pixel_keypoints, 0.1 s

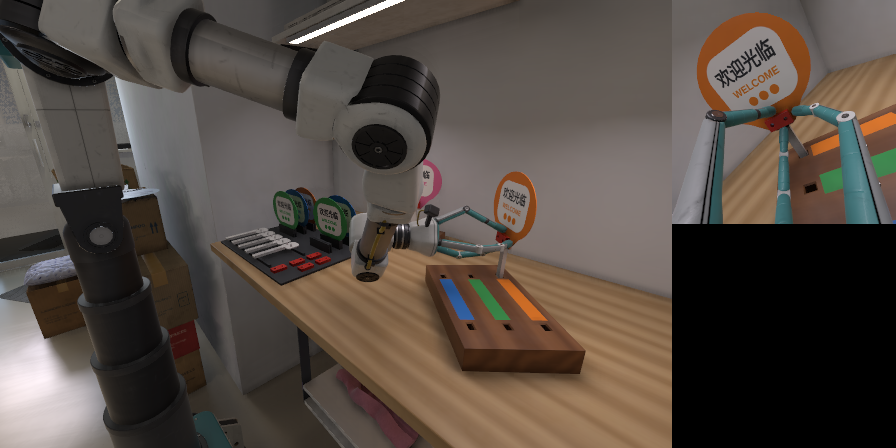R 358 34 668, 100 4 -2, -4 98 -20, 30, tips 0 -21 198, 18 10 199, -19 11 198. Base. Camera 1209, -4 -95 -31

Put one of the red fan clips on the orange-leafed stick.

R605518501660503502661541500t500500500i500500500m500500501 B500500500
